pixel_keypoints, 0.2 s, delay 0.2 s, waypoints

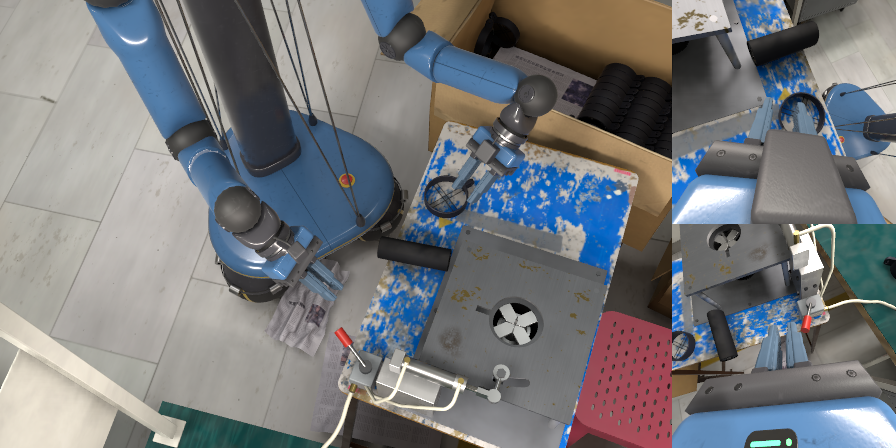R -9 114 1259, 67 62 41, -51 79 -34, 12. L 257 -67 1418, -47 74 47, -64 -66 40, 32. Camera 2092, -9 -45 -89

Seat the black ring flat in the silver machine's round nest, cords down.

R446534500 L658395521615453520633479520
